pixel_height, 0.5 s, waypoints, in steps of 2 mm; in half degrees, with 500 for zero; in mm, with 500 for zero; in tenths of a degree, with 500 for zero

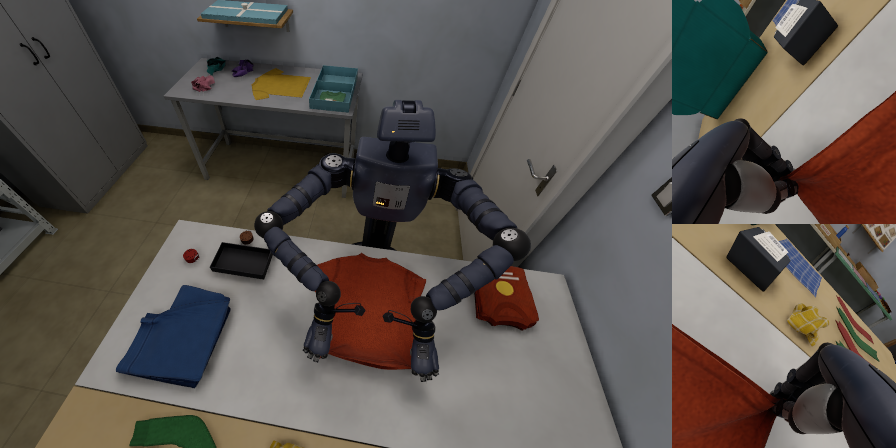R -30 1025 298, -9 99 -4, -17 -6 -98, 0, tips 14 45 124, 23 53 126, 4 45 123, -13 47 121, -28 49 109. L 269 1023 246, 19 98 -9, 17 6 98, 0, tips 15 -40 125, 21 -51 126, 3 -47 125, -12 -47 122, -28 -49 109. Base. Camera 1908, 1 78 63, 100 -2 0

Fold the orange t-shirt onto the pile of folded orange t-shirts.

R318370424501500498500t505532482i496477489m501495497r500500500l500500500 L414388425503500503500t505465482i498521490m502508495r500500500l500500500 B500500500
